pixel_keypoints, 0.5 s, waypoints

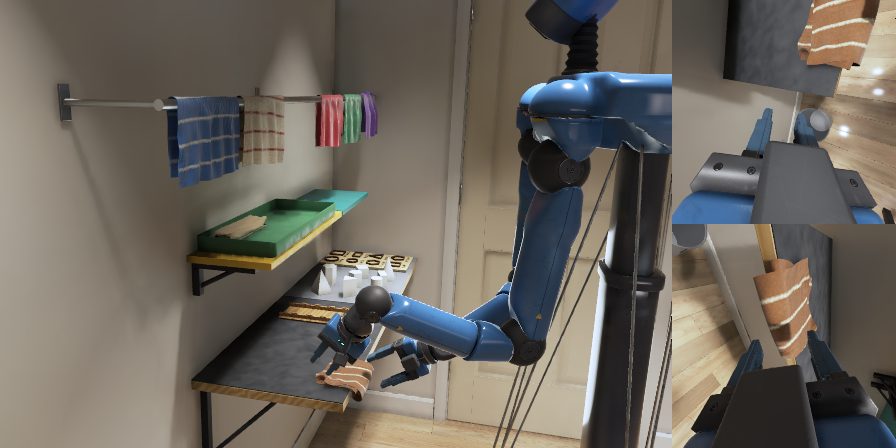R 109 370 1516, -84 43 33, -47 -88 -6, 65. L -26 305 1325, -45 65 61, 78 62 -8, 33. Base. Camera 1468, 2 -98 -22

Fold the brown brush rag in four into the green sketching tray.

R576694500540737500527696500 L512660500
